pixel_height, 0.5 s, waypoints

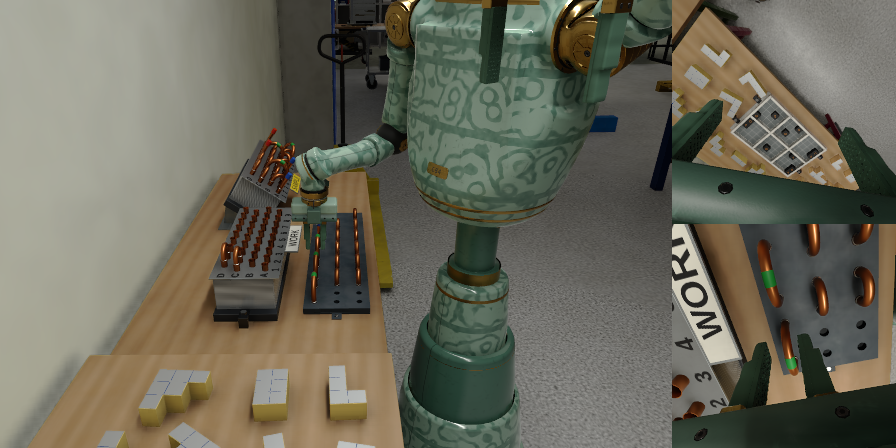R -63 608 1154, -1 100 0, 100 1 -1, 27. L 194 90 507, 0 100 0, 54 0 -84, 110. Base. Camera 727, -1 43 90, 100 2 0

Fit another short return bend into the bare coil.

R336260059500500499500 L537078636
